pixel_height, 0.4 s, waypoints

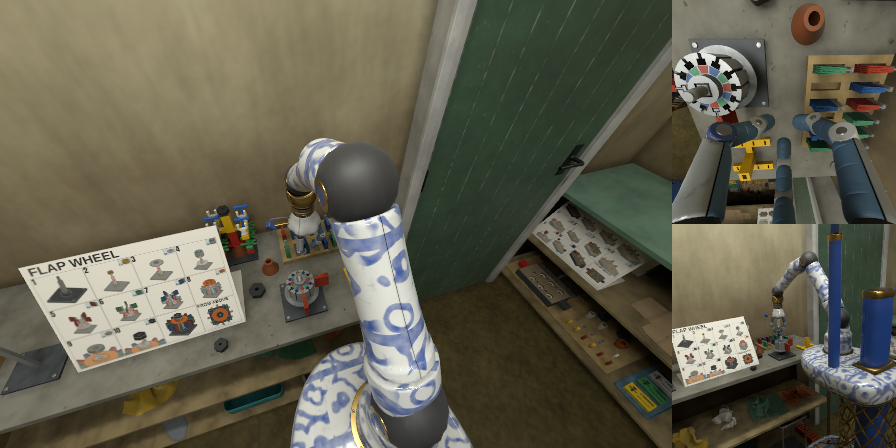R -91 609 504, -3 100 3, 23 -3 97, 25, tips 0 -21 147, 18 10 146, -18 10 146. Base. Camera 748, 0 72 70, 100 0 0

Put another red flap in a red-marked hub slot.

R289226122511564510501t500500500i501500500m499501500 B500500500
